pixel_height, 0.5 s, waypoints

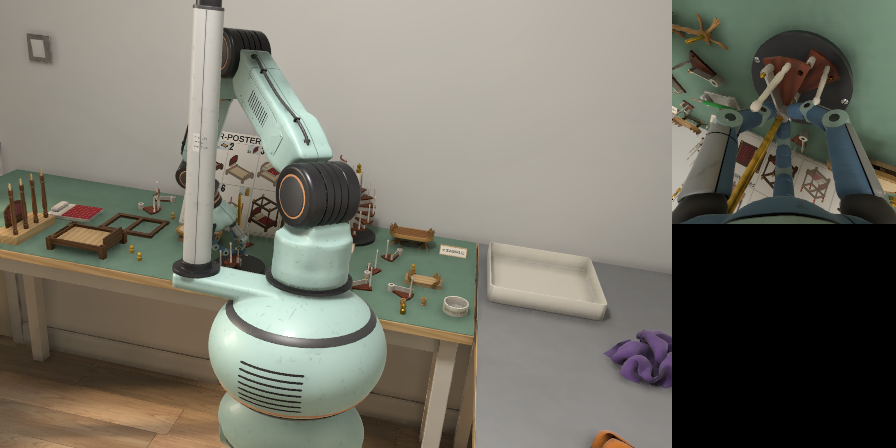R -203 734 1519, 41 89 20, -77 22 60, 13, tips 0 -16 147, 12 6 145, -12 6 147. Base. Camera 795, 3 39 92, 100 -8 0

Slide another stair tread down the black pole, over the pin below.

R236252046499509500487t500509496i496496499m503497498 B500500500
